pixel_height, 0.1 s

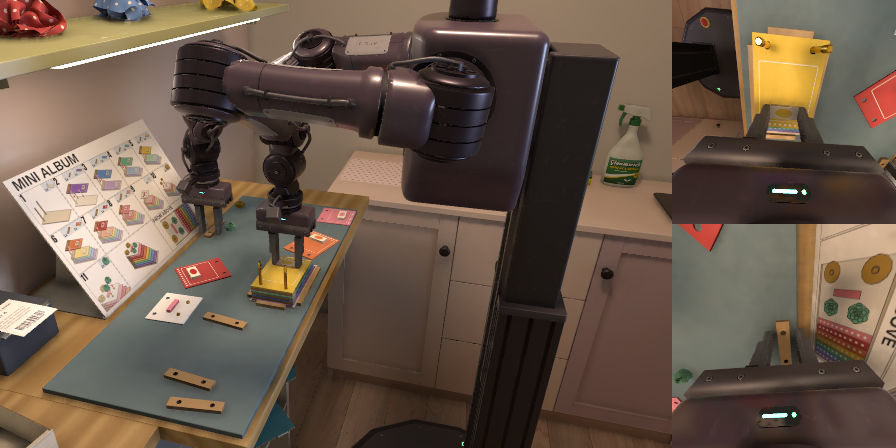R -298 591 1119, 0 100 1, -98 0 22, 32. L -91 554 916, 0 100 0, -97 0 25, 39. Base. Camera 615, 1 46 89, 100 -2 0

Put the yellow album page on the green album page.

R210228024500500500476 L286259060500500500510 B500500500
